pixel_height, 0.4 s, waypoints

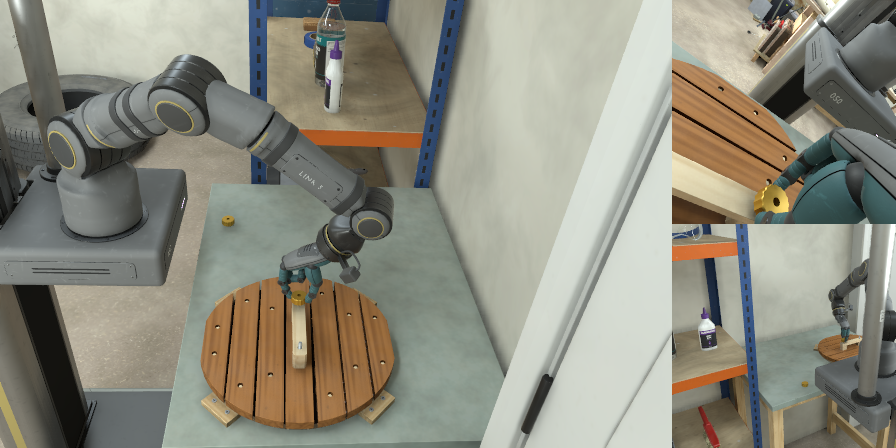R -16 676 735, 0 100 0, -96 0 26, 11, tips 12 22 104, 13 54 105, 5 38 53. Base. Camera 759, 4 58 81, 100 -7 0

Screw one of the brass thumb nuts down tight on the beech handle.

R296294083500596500489t502518495i503484495m500500500 B500500500
